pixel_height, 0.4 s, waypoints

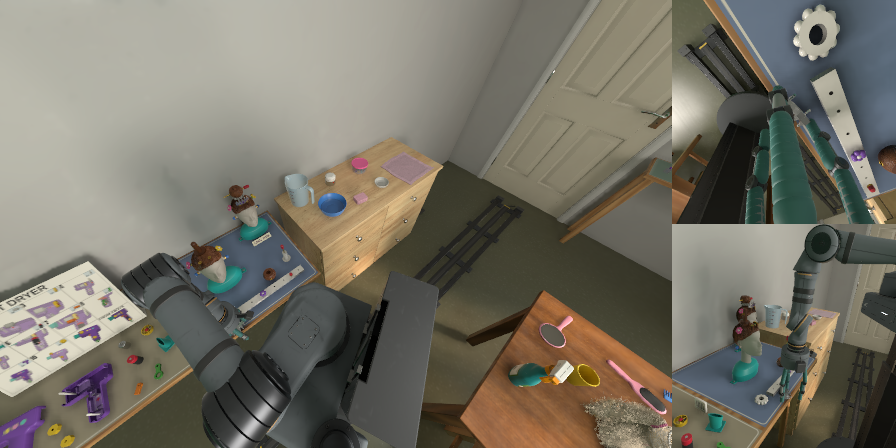R -381 957 212, 1 100 1, -78 0 63, 68. Base. Camera 979, 0 79 61, 100 0 0

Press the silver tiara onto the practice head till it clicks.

R225311159499506500497
